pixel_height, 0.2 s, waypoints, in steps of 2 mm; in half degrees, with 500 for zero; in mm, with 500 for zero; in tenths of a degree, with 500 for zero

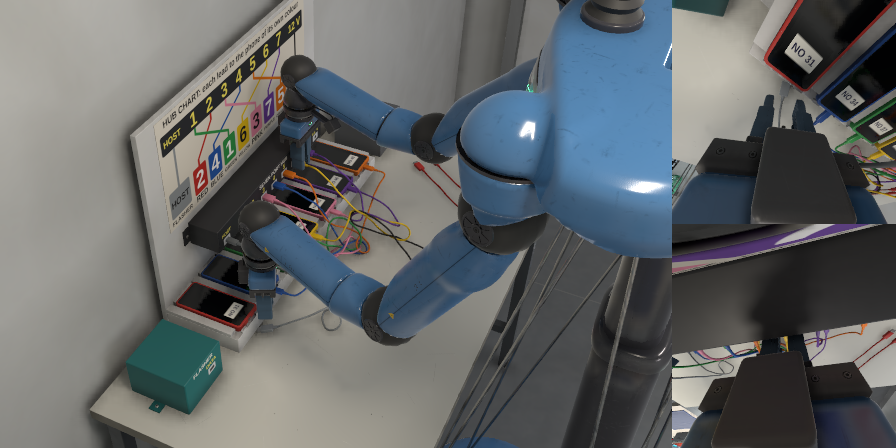R -68 1162 1527, 0 100 1, 44 0 90, 15. L -129 1251 1171, 0 100 0, -2 0 100, 29. Base. Camera 2106, 1 66 75, 100 -1 0

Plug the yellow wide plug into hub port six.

R300159473500500500512 L268312418500500500497 B500500500
